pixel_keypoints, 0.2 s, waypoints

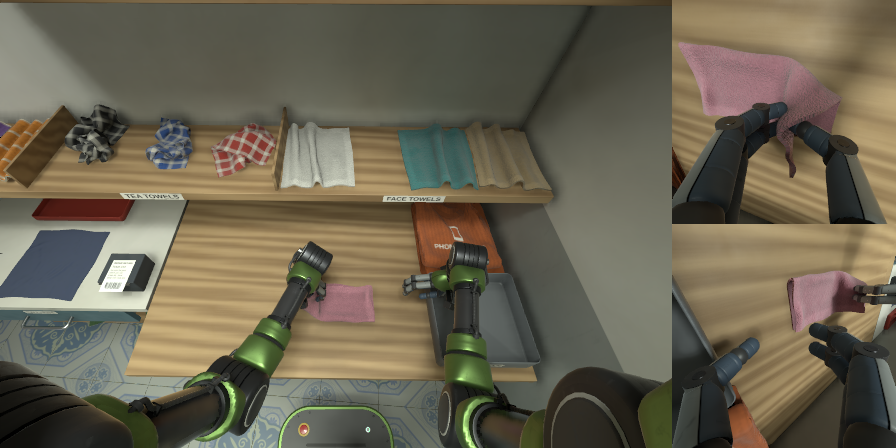R 239 206 927, -61 42 67, -79 -40 -46, 55, tips 0 -36 145, 12 35 147, -12 35 147. L -64 227 978, 27 56 78, -96 15 22, 0, tips 0 7 143, 12 -5 145, -12 -5 146. Base. Head 0 54. Camera 1002, 0 -58 -81

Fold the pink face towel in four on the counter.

R611582500587607502568594498t500500500i500500500m500500500 L461584516471608515477607515t500472482i500524486m500525485 B500500500 E500500
